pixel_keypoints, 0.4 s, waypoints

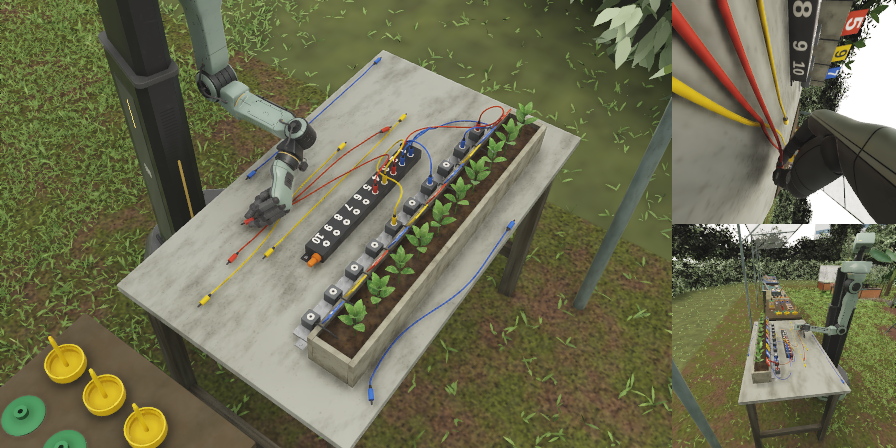R -223 -16 1872, -80 58 17, 38 70 -60, 0, tips 20 43 148, 22 71 150, 8 53 79, -13 49 71. Base. Camera 2270, 0 -63 -77

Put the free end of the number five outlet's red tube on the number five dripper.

R451443492414479493416488492t500503500i500498499m500500501r500501499 B500500500
